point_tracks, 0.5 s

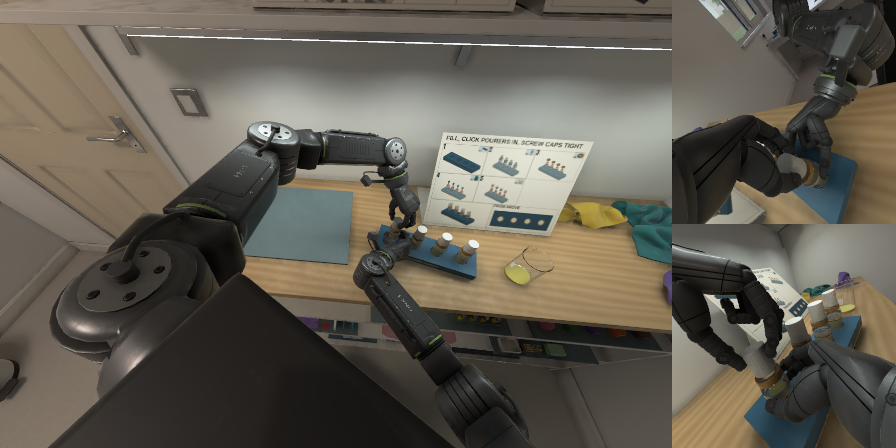R 182 32 698, 2 -43 90, 100 2 -1, 29, tips 13 17 104, 21 59 105, 5 59 105, -8 36 47, -18 35 43. L 182 -6 656, 0 61 79, -62 -62 48, 22, tips 13 -19 105, 20 -52 105, 5 -55 104, -9 -36 47, -18 -35 43. Base. Head 36 52. Camera 1480, 0 -61 -79
0: (403.3, 255.0, 0.590)
1: (385.6, 233.2, 0.699)
2: (401.3, 233.6, 0.698)
3: (0.013, 0.017, 0.104)
4: (0.021, 0.059, 0.105)
5: (0.005, 0.059, 0.105)
6: (-0.008, 0.036, 0.047)
7: (-0.018, 0.035, 0.043)
10: (407.7, 191.2, 0.561)
11: (391.8, 216.6, 0.666)
12: (402.5, 225.3, 0.646)
13: (0.013, -0.019, 0.105)
14: (0.020, -0.052, 0.105)
15: (0.005, -0.055, 0.104)
16: (-0.009, -0.036, 0.047)
17: (-0.018, -0.035, 0.043)
base: (0.000, 0.000, 0.000)
head: (0.626, 0.910)

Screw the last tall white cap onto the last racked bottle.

0: (403.0, 255.3, 0.590)
1: (387.7, 233.6, 0.698)
2: (398.7, 233.8, 0.698)
3: (0.012, 0.047, 0.094)
4: (0.018, 0.044, 0.100)
5: (0.005, 0.044, 0.099)
6: (-0.009, 0.036, 0.047)
10: (407.2, 191.7, 0.564)
11: (387.6, 221.8, 0.657)
12: (405.4, 220.6, 0.660)
13: (0.012, -0.016, 0.104)
14: (0.020, -0.063, 0.105)
15: (0.005, -0.061, 0.104)
16: (-0.009, -0.034, 0.052)
17: (-0.018, -0.033, 0.048)
